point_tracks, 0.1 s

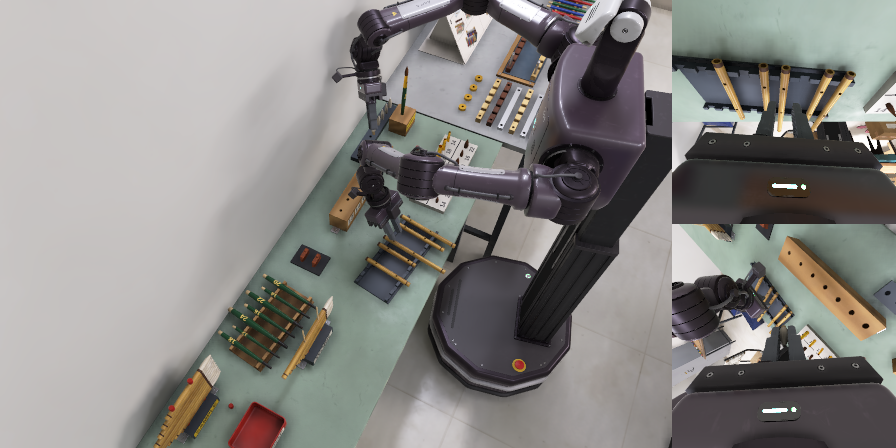R 105 -283 1581, 12 93 33, -14 -32 94, 10. L 171 24 1614, 38 70 60, 60 -68 42, 22. Base. Camera 2220, -3 -55 -84
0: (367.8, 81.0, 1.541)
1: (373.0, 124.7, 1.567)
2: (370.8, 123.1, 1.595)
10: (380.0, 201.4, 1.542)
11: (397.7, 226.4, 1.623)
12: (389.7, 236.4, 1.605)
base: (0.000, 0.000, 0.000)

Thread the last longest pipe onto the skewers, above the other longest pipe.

0: (368.1, 80.9, 1.541)
1: (372.9, 124.3, 1.572)
2: (371.4, 123.3, 1.590)
10: (379.9, 202.5, 1.546)
11: (397.4, 227.4, 1.627)
12: (389.4, 237.4, 1.609)
